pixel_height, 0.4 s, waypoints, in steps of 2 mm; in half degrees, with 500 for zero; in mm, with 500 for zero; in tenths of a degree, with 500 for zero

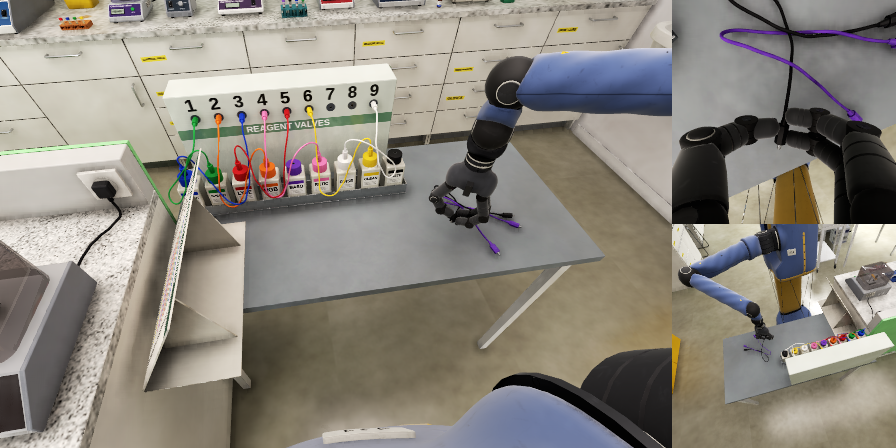R 310 639 554, -1 100 -2, 90 0 -44, 6, tips 0 -17 158, 15 11 160, -15 13 160. Base. Camera 1505, 0 77 64, 100 0 0

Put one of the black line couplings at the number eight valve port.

R459188478490535510494t500512493i500491496m500488494 B500500500
